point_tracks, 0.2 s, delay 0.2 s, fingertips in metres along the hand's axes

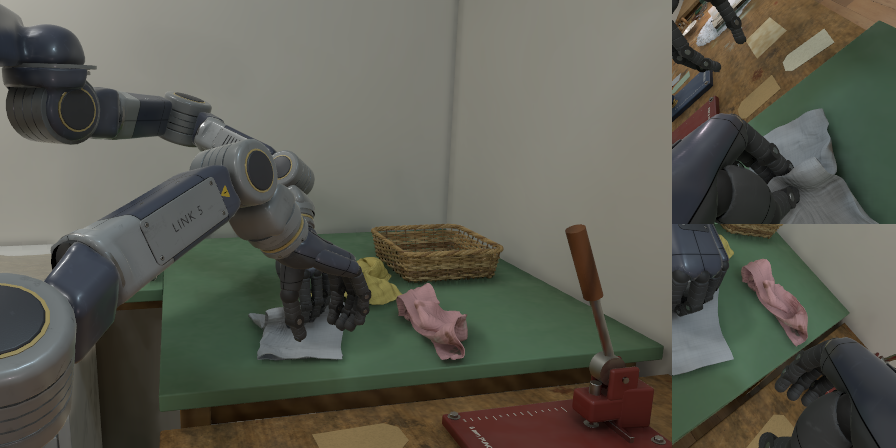R -22 122 783, 2 95 31, 77 -21 60, 40, tips 15 19 125, 21 74 126, 4 74 126, -13 75 121, -27 77 110. L -66 144 983, -1 98 20, -25 -19 95, 0, tips 15 -40 123, 21 -52 126, 4 -51 125, -13 -47 122, -28 -49 109. Base. Camera 385, 2 -98 -21
0: (315.0, 229.4, 0.746)
1: (297.8, 329.0, 0.765)
2: (336.1, 314.4, 0.801)
3 thumb: (0.015, 0.019, 0.125)
4 index: (0.021, 0.074, 0.126)
5 middle: (0.004, 0.074, 0.126)
6 ring: (-0.013, 0.075, 0.121)
7 little: (-0.027, 0.077, 0.110)
10: (292.3, 240.7, 0.959)
11: (291.1, 314.0, 0.992)
12: (293.5, 318.3, 0.973)
13 thumb: (0.015, -0.040, 0.123)
14 index: (0.021, -0.052, 0.126)
15 middle: (0.004, -0.051, 0.125)
16 ring: (-0.013, -0.047, 0.122)
17 little: (-0.028, -0.049, 0.109)
base: (0.000, 0.000, 0.000)

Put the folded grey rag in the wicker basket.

0: (314.9, 229.6, 0.746)
1: (297.7, 329.1, 0.765)
2: (336.1, 314.5, 0.801)
6 ring: (-0.012, 0.075, 0.121)
10: (292.2, 227.1, 0.955)
11: (291.0, 301.2, 0.988)
12: (293.4, 305.3, 0.969)
13 thumb: (0.020, -0.074, 0.105)
14 index: (0.018, -0.027, 0.114)
15 middle: (0.005, -0.039, 0.119)
